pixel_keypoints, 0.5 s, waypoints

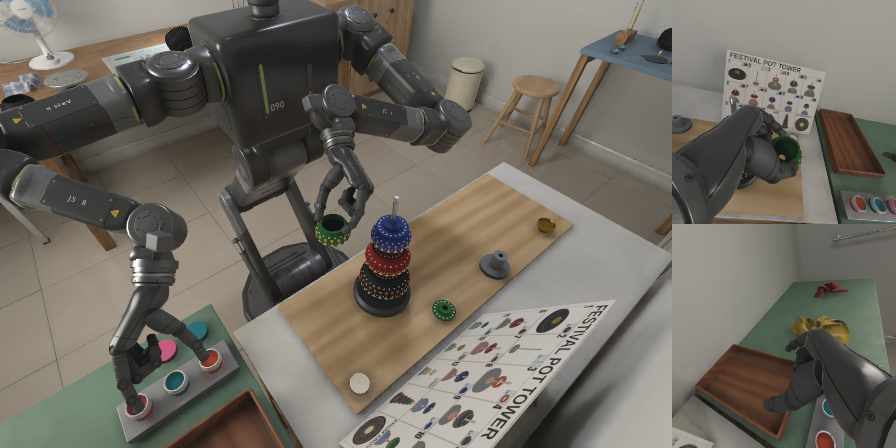R -240 222 507, 53 84 13, -71 52 -48, 58, tips 15 -3 124, 15 97 125, 6 44 74, -10 41 66, -21 39 59. L -4 -4 636, -40 91 6, -84 -39 37, 28, tips 14 -17 124, 14 -75 125, 6 -45 63, -10 -43 56, -22 -41 51. Base. Camera 1515, -1 -68 -73

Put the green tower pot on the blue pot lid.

R285627500360696502307759498t500500500i500500500m500500500r500500500l500500500 L562328399523424396540435403t501484497i502516497m500500500r500500500l501501501 B500500500
